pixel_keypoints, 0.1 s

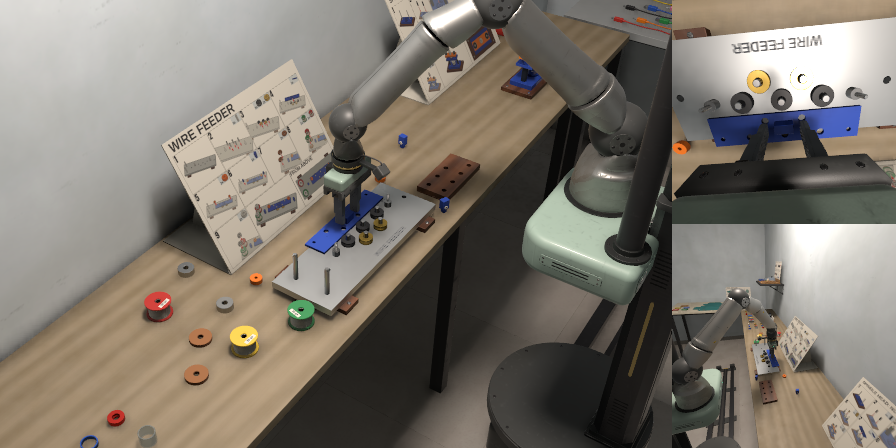R 25 -25 1850, 0 78 63, -57 52 -64, 44. Base. Camera 1201, 0 -78 -63

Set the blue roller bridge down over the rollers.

R511413501519471501502493501
